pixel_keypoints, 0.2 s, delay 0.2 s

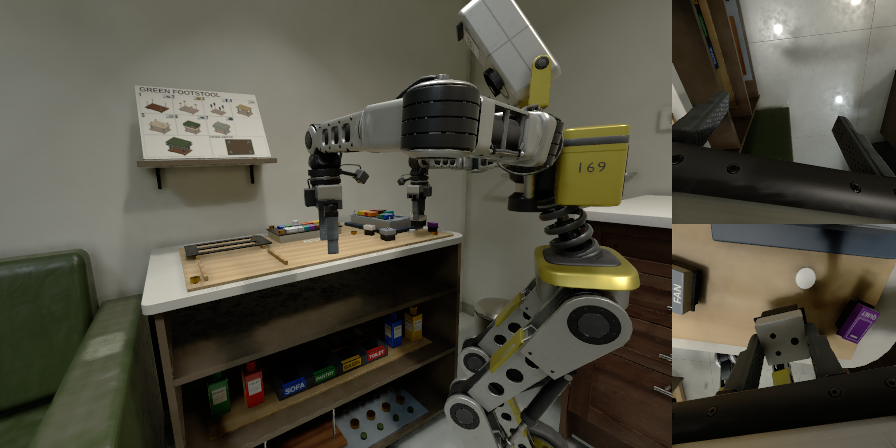R 318 -30 1149, 4 98 18, 62 -17 76, 43. L -16 36 639, 4 98 18, 18 17 -97, 110. Base. Camera 1075, -4 -98 -18

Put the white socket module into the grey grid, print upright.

R576427529578474528574472529
